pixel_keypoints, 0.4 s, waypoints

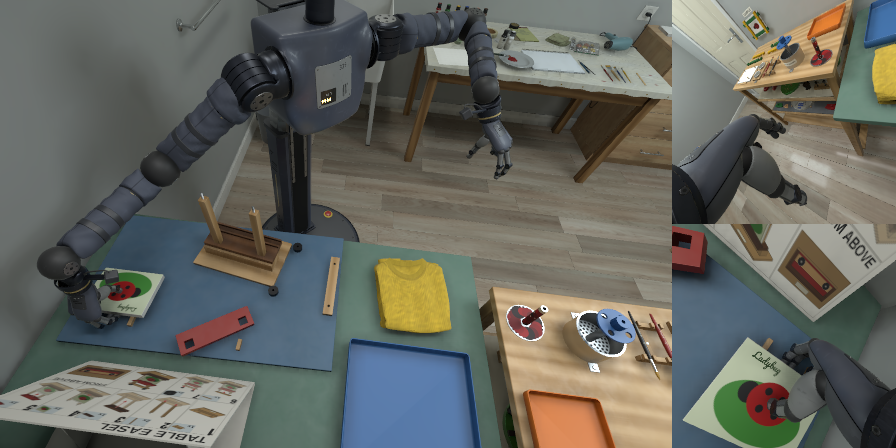R -596 214 895, -1 13 99, -11 99 -13, 50, tips 15 14 124, 23 79 125, 6 79 125, -10 40 66, -21 39 60. L 463 -186 1036, -6 60 80, -64 -64 43, 92, tips 15 7 124, 24 -100 125, 6 -101 125, -10 -40 66, -21 -39 60. Base. Camera 922, 6 -60 -80

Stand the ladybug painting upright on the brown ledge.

R252610519287584516281623516t501500500i500500500m500500500r500500500l500500500 L663363500633396498660424502t500499500i500500500m500500500r500500500l499500499
